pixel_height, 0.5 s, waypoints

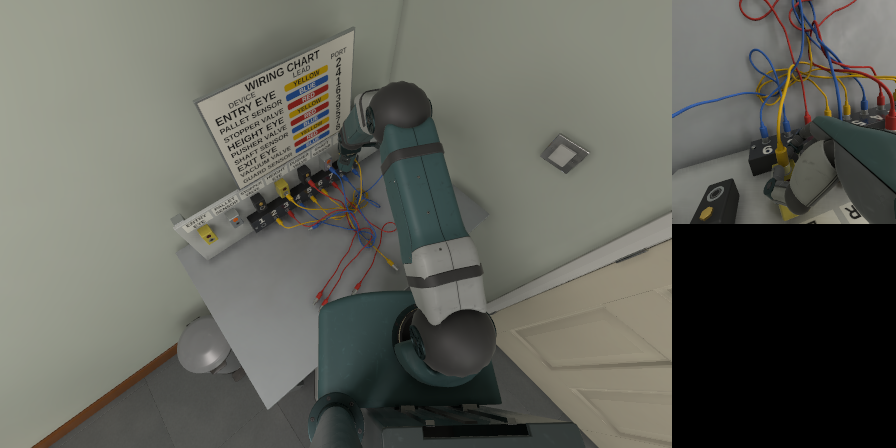R 50 796 711, 14 53 84, -34 82 -46, 7, tips 21 31 106, 19 62 108, 6 45 63. Camera 941, 0 88 47, 100 0 0

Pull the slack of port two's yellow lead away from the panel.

R350154145500500500506t496495500i499506499m500499510
